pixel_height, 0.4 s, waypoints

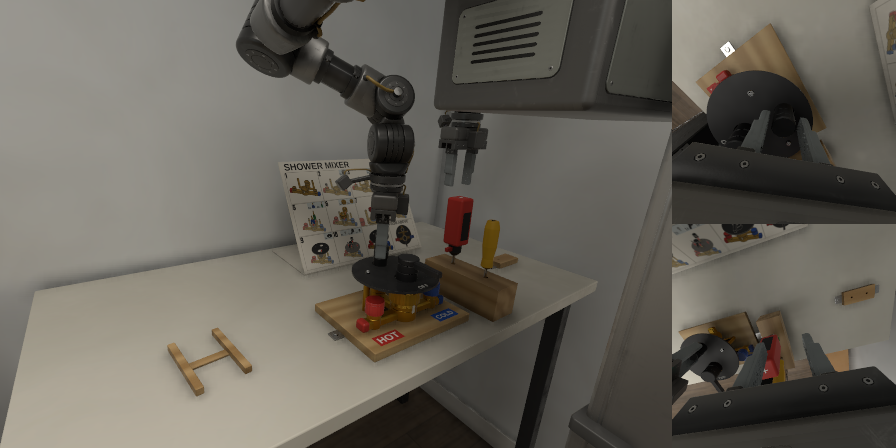R 295 132 847, 0 100 0, 85 0 53, 50. L 103 253 687, 0 100 0, 18 0 98, 39. Base. Camera 386, 1 29 96, 100 -4 0

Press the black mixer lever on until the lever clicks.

R457179254500500500500 L368234164 B500500500
